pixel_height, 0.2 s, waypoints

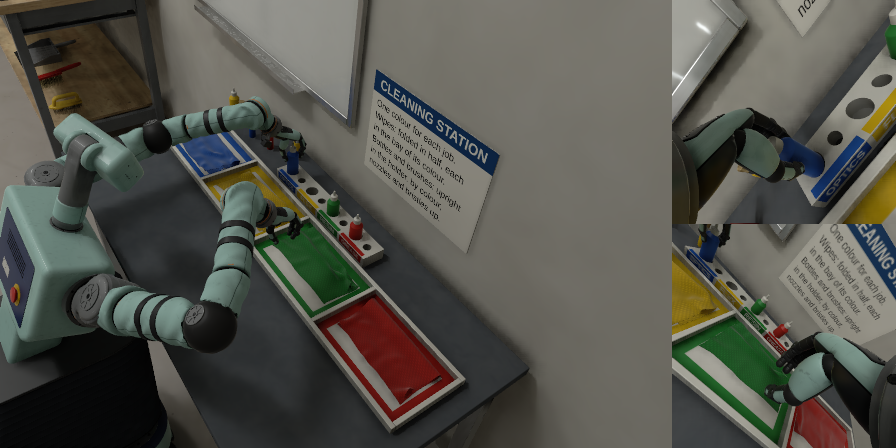R -64 908 917, 5 100 4, 81 -7 58, 27, tips 13 19 104, 18 59 105, 3 59 105. L -64 976 1333, 8 100 4, -90 9 -43, 29, tips 13 -17 104, 17 -59 105, 3 -59 105. Base. Camera 1066, 5 68 73, 100 -7 0

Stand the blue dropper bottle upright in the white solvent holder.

R283236158500500500499t500500500i500500500m500500500 L292158080500500500485t501483496i500511497m500506498
